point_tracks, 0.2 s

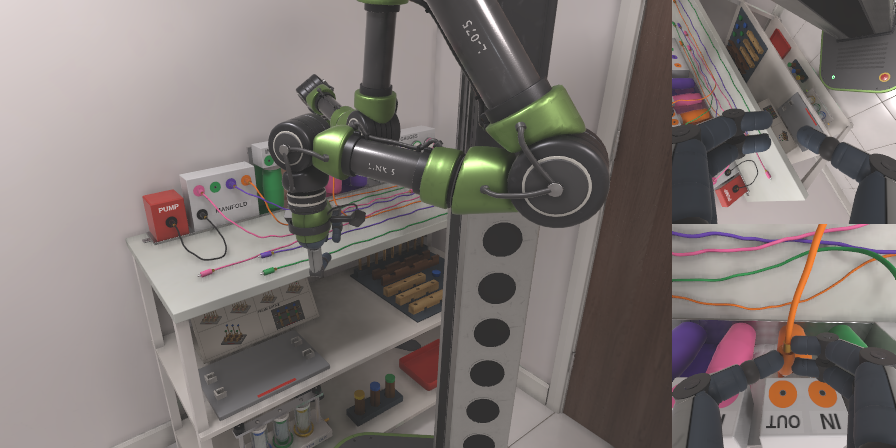R -38 -217 1531, -11 83 55, -76 29 -59, 5, tips 0 -9 127, 12 13 131, -12 13 132. L -11 46 852, 22 45 86, -16 89 -43, 21, tips 0 20 130, 12 -18 131, -12 -18 131. Base. Camera 591, -4 -92 -40
0: (326.9, 120.6, 1.466)
1: (326.2, 155.1, 1.538)
2: (320.2, 156.7, 1.524)
3: (0.000, -0.009, 0.127)
4: (0.012, 0.013, 0.131)
5: (-0.012, 0.013, 0.132)
10: (310.7, 217.3, 0.748)
11: (326.7, 258.9, 0.843)
12: (330.5, 238.0, 0.861)
13: (0.000, 0.020, 0.130)
14: (0.012, -0.018, 0.131)
15: (-0.012, -0.018, 0.131)
base: (0.000, 0.000, 0.000)

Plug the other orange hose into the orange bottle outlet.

0: (324.0, 119.6, 1.478)
1: (323.0, 154.0, 1.549)
2: (318.2, 155.3, 1.538)
3: (0.000, 0.005, 0.118)
4: (0.012, 0.001, 0.124)
5: (-0.012, -0.001, 0.123)
10: (310.6, 217.3, 0.748)
11: (326.7, 258.9, 0.843)
12: (330.5, 238.0, 0.861)
